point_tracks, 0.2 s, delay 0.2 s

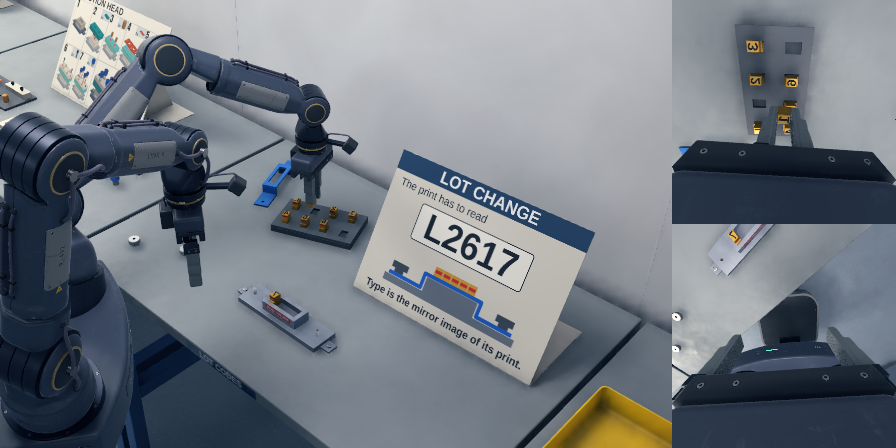R -247 59 1493, 0 81 58, 21 57 -79, 110. L -50 -62 1895, 0 81 58, -43 53 -73, 16. Base. Camera 1150, 0 -81 -58
0: (185.2, 199.3, 1.424)
1: (189.2, 235.0, 1.545)
2: (194.9, 280.3, 1.442)
10: (311.0, 147.4, 1.825)
11: (308.3, 198.7, 1.882)
12: (315.6, 190.5, 1.908)
base: (0.000, 0.000, 0.000)

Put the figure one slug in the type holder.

0: (185.1, 199.5, 1.423)
1: (189.2, 235.1, 1.545)
2: (194.8, 280.5, 1.442)
10: (302.2, 169.9, 1.734)
11: (300.5, 220.9, 1.797)
12: (305.7, 216.2, 1.811)
